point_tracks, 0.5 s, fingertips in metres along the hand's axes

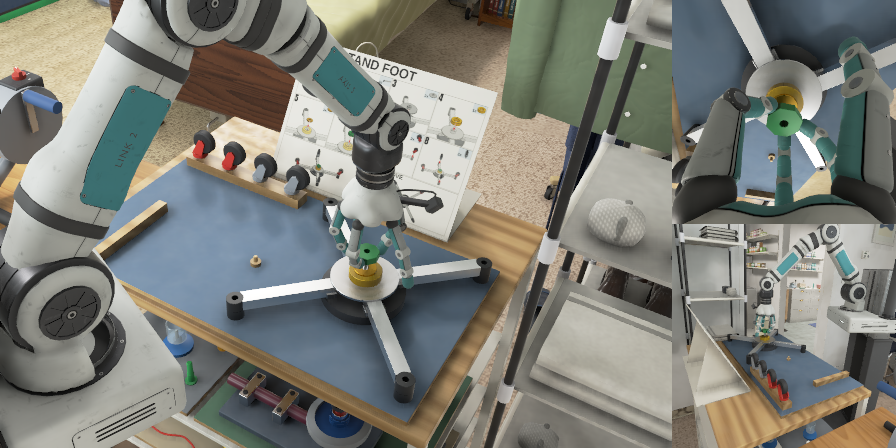R 52 47 1222, -5 78 62, -90 23 -36, 36, tips 0 -26 146, 89 -29 146, 15 21 146, -15 22 146, -89 -29 145. Base. Camera 908, 5 -78 -62
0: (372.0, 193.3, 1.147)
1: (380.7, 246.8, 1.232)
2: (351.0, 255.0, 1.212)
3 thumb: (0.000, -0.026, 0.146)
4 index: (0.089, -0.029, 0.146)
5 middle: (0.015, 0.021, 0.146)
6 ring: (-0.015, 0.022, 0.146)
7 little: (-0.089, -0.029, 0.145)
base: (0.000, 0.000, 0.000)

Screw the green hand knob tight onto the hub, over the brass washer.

0: (370.9, 199.3, 1.154)
1: (376.2, 252.8, 1.237)
2: (354.5, 259.0, 1.222)
3 thumb: (0.000, 0.001, 0.129)
4 index: (0.089, -0.028, 0.146)
5 middle: (0.002, 0.000, 0.133)
6 ring: (-0.001, 0.000, 0.132)
7 little: (-0.089, -0.029, 0.146)
